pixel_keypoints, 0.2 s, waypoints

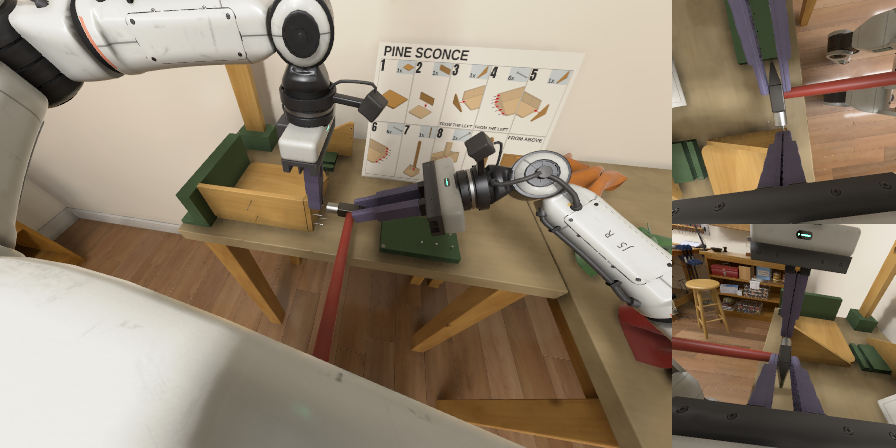R 47 -27 431, -88 15 45, 18 -77 61, 21. L -39 -44 435, -2 61 79, -19 78 -60, 1. Base. Head 20 52. Camera 415, 0 -62 -79

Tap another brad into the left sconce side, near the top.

R583459503516482514518470485 L474383502477468505478461497 B500500500 E499500
